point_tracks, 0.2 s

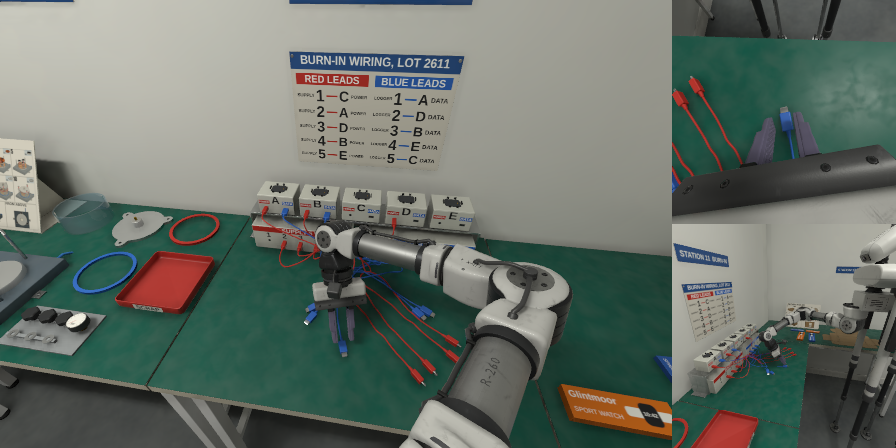R 15 248 667, 9 99 11, -99 10 -14, 26. Base. Head 7 39. Camera 654, 0 -78 -63
0: (337.2, 282.0, 0.654)
1: (351.8, 332.4, 0.670)
2: (331.8, 335.6, 0.664)
base: (0.000, 0.000, 0.000)
head: (0.126, 0.675)

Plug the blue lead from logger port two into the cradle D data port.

0: (337.2, 288.3, 0.665)
1: (351.6, 337.7, 0.682)
2: (331.9, 340.8, 0.676)
